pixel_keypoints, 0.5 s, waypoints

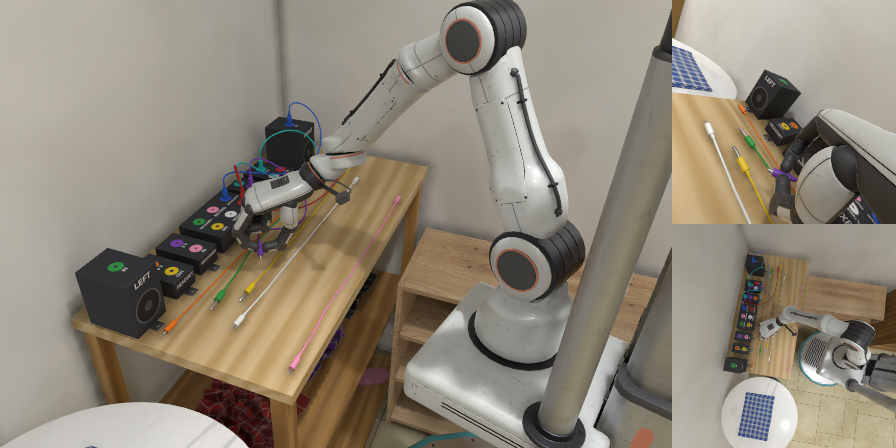R -171 59 1214, -26 85 46, -94 -12 -32, 0, tips 25 52 154, 26 78 156, 9 64 89, -14 60 80, -31 60 72. Base. Camera 1620, 1 -84 -55

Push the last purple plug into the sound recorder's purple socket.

R405464483389509508378511500t502519490i504483490m500500500r500501499l501500500 B500500500
